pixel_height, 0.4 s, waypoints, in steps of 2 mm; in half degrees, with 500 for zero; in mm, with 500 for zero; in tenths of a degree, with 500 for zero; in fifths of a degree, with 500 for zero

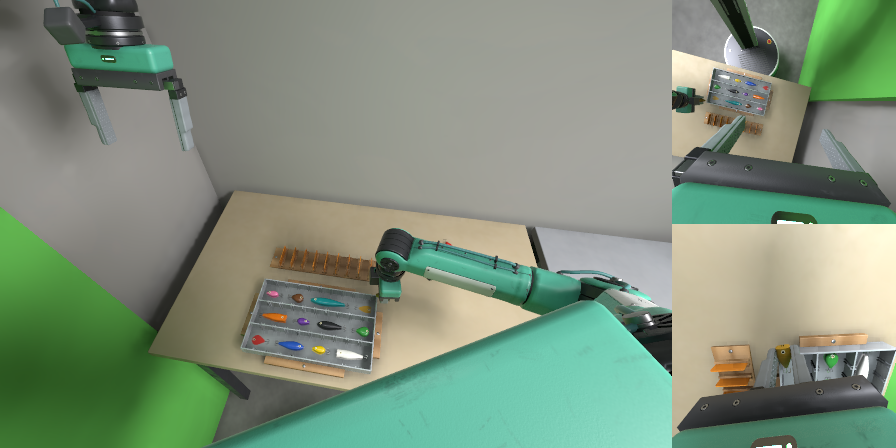R 128 745 368, 1 100 -1, -4 -1 -100, 20. L -281 268 385, -5 96 -28, -100 -3 9, 110. Base. Head -19 50. Camera 1647, 0 77 63, 100 0 0

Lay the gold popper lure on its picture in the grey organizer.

R367302441500512500498 L146137690 B500500500
